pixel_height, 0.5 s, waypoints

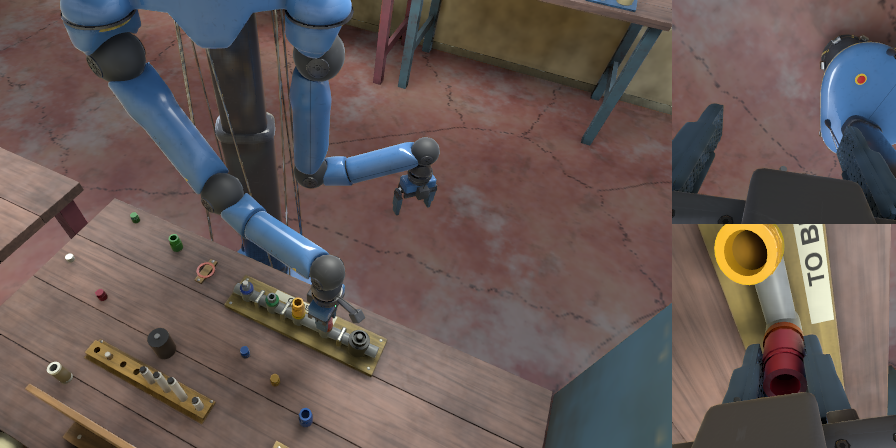R 9 1044 511, 0 100 0, 47 0 88, 32. L 266 1055 900, 0 100 0, -95 0 -32, 94. Base. Camera 1135, 3 79 62, 100 -3 0

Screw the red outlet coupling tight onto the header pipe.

R325319090500500500512 L411205080 B500500500
